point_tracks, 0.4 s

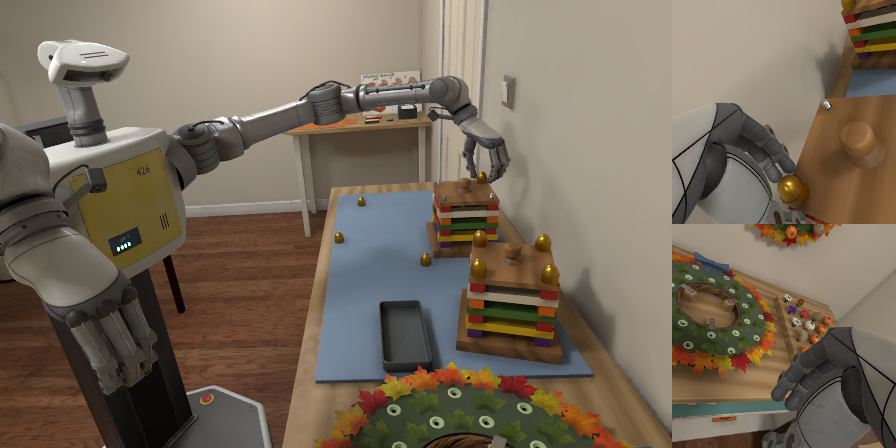R -223 141 452, 8 91 41, 79 20 -59, 30, tips 15 28 134, 25 73 135, 7 74 135, -11 74 132. L 382 -128 1127, 10 91 41, -66 -25 71, 37, tips 14 -25 134, 25 -78 135, 7 -78 135, -12 -77 132. Base. Camera 558, -8 -91 -42
0: (85.7, 257.3, 0.403)
1: (111.1, 348.6, 0.467)
2: (134.7, 366.5, 0.438)
3: (0.015, 0.028, 0.134)
4: (0.025, 0.073, 0.135)
5: (0.007, 0.074, 0.135)
6: (-0.011, 0.074, 0.132)
10: (482.9, 128.3, 1.079)
11: (471.5, 172.4, 1.147)
12: (491.0, 176.0, 1.107)
13: (0.014, -0.025, 0.134)
14: (0.025, -0.078, 0.135)
15: (0.007, -0.078, 0.135)
16: (-0.012, -0.077, 0.132)
base: (0.000, 0.000, 0.000)

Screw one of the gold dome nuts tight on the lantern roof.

0: (85.6, 257.3, 0.403)
1: (110.9, 348.5, 0.467)
2: (134.7, 366.6, 0.438)
10: (483.9, 128.8, 1.075)
11: (471.6, 172.9, 1.144)
12: (491.3, 176.5, 1.106)
13: (0.015, -0.026, 0.134)
14: (0.025, -0.077, 0.135)
15: (0.007, -0.077, 0.135)
16: (-0.012, -0.078, 0.132)
